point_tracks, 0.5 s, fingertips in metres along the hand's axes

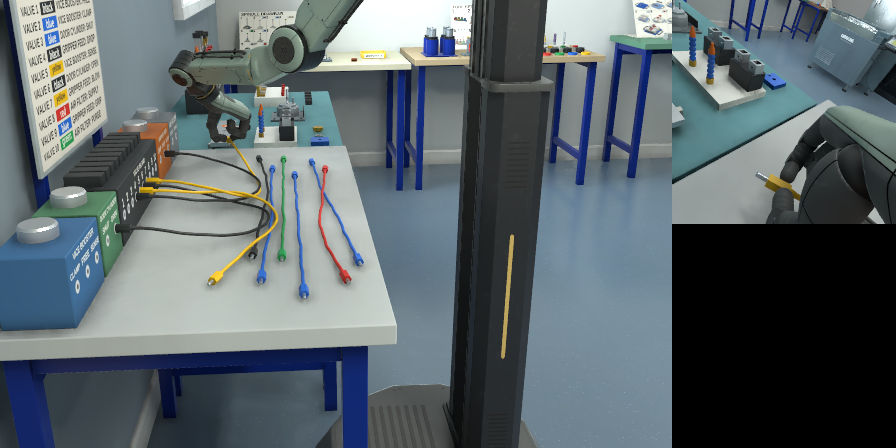R -289 -222 1951, -10 83 55, 88 -18 43, 1, tips 23 41 128, 25 68 131, 8 54 76, -14 51 68. Base. Camera 1357, -1 -94 -35
0: (229.5, 100.5, 1.885)
1: (224.8, 141.8, 1.946)
2: (232.1, 140.8, 1.955)
3 thumb: (0.023, 0.041, 0.128)
4 index: (0.025, 0.068, 0.131)
5 middle: (0.008, 0.054, 0.076)
6 ring: (-0.014, 0.051, 0.068)
base: (0.000, 0.000, 0.000)

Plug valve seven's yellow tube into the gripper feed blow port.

0: (227.1, 87.1, 1.862)
1: (220.5, 129.9, 1.918)
2: (226.9, 128.8, 1.930)
3 thumb: (0.024, 0.054, 0.123)
4 index: (0.027, 0.056, 0.124)
5 middle: (0.008, 0.053, 0.080)
6 ring: (-0.014, 0.051, 0.070)
